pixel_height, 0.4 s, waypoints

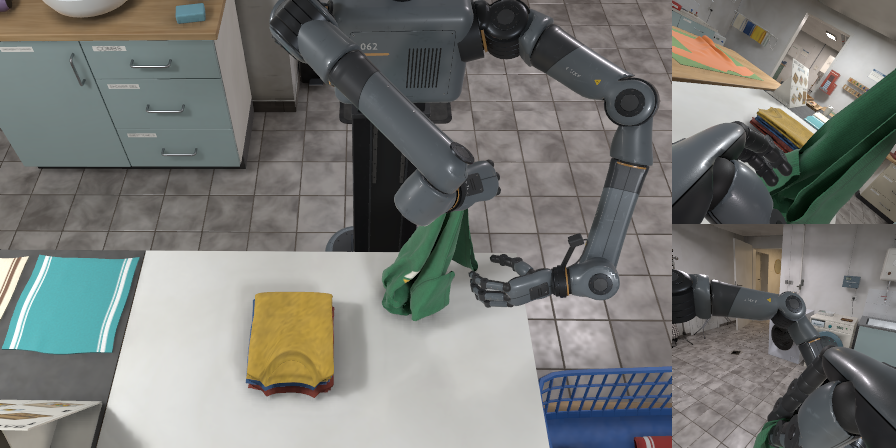R 215 899 777, 3 81 58, 97 -17 18, 0, tips 15 37 124, 24 50 125, 6 50 125, -13 48 121. L 282 1149 744, -65 36 67, 72 0 70, 52, tips 17 -13 123, 27 -80 125, 6 -81 125, -16 -81 121. Base. Camera 1284, -2 80 60, 100 3 0

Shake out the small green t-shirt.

R467179386500500500501t507540478i498476488m500487493r500501500 L472263123500500500501t500500500i500500500m500500500r500500500 B500500500
